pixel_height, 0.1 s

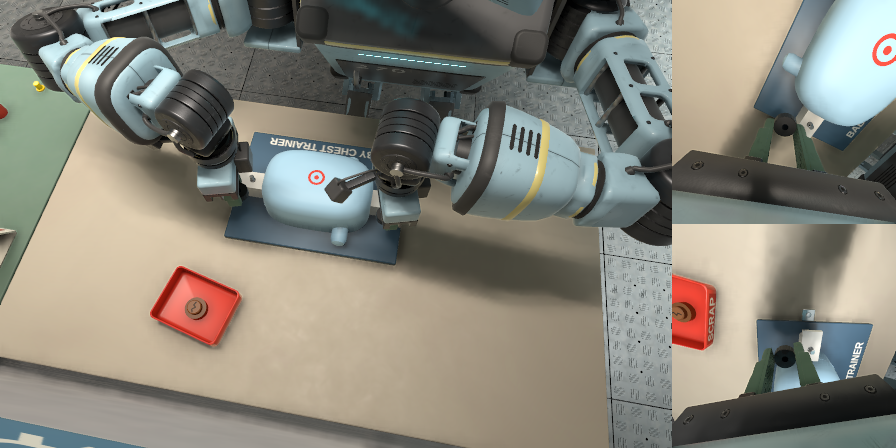R -177 646 327, -1 100 -1, -9 1 100, 28. L 73 646 284, 0 100 0, -9 0 100, 28. Base. Camera 741, -2 92 38, 100 2 0

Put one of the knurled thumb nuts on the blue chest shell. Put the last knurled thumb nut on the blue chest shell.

R236182095500483500491 L389204095500483500491 B500500500
